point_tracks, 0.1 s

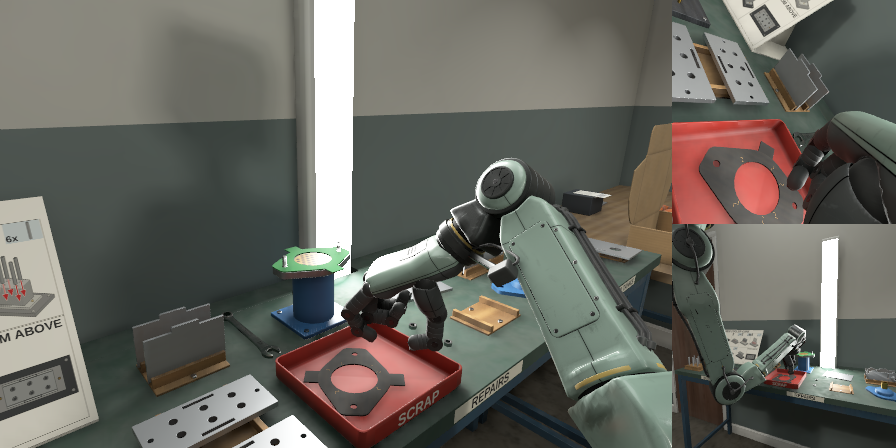R 79 169 609, -4 93 38, -97 -13 22, 25, tips 22 25 129, 22 87 131, 8 52 89, -13 48 80. Base. Camera 396, 0 -96 -28
0: (399.0, 267.4, 0.564)
1: (407.1, 346.2, 0.604)
2: (375.0, 340.1, 0.614)
3: (0.022, 0.025, 0.129)
4: (0.022, 0.087, 0.131)
5: (0.008, 0.052, 0.089)
6: (-0.013, 0.048, 0.080)
base: (0.000, 0.000, 0.000)

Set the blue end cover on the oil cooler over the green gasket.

0: (399.6, 262.7, 0.562)
1: (407.3, 342.2, 0.602)
2: (375.1, 335.4, 0.613)
4: (0.022, 0.087, 0.130)
5: (0.008, 0.053, 0.089)
6: (-0.013, 0.048, 0.079)
